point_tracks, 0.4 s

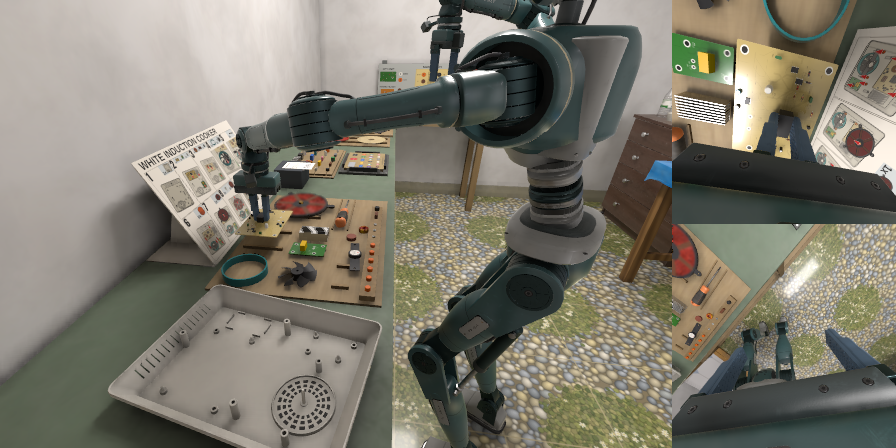R 324 -450 1030, 1 88 47, 66 -36 66, 110. L -202 -22 922, 1 88 47, -99 -7 15, 17. Base. Camera 1275, -1 -88 -47
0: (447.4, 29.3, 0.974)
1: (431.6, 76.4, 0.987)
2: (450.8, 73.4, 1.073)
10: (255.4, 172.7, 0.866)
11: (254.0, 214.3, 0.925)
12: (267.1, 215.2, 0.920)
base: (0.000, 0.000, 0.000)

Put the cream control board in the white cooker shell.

10: (244.6, 181.5, 0.777)
11: (245.3, 227.0, 0.835)
12: (256.9, 228.1, 0.830)
